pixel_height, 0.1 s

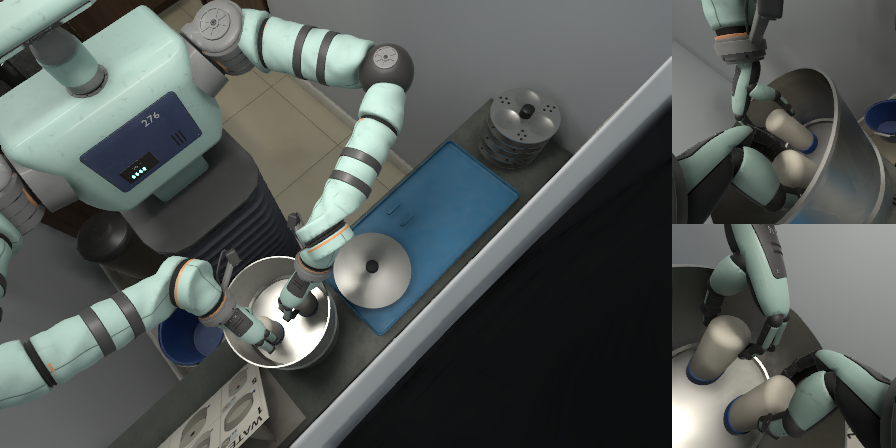R -195 730 69, 0 100 1, 73 0 -68, 40, tips 13 9 104, 18 62 105, 4 61 105. L -125 729 130, 1 100 0, 60 -1 80, 40, tips 15 -11 105, 18 -64 106, 3 -62 106. Base. Camera 989, -7 93 36, 100 7 0

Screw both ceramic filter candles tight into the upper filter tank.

R262330258499548501485t501522496i499486497m500492498 L300296258501549501485t496481497i499518496m501511497 B500500500
